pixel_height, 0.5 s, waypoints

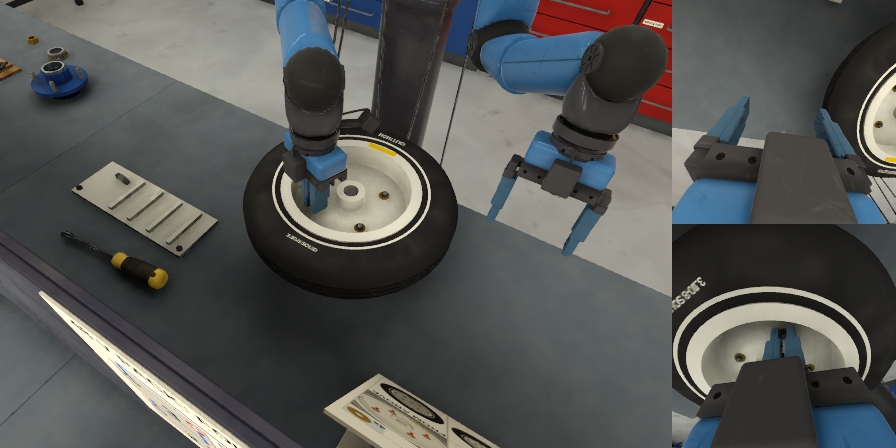R -19 527 482, 0 100 0, -60 0 80, 9. L 280 455 374, -13 97 -21, -85 0 53, 94. Base. Camera 638, 2 77 64, 100 -3 0

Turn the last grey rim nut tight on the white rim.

R315200112500622501491 L530227184500500500501 B500500500
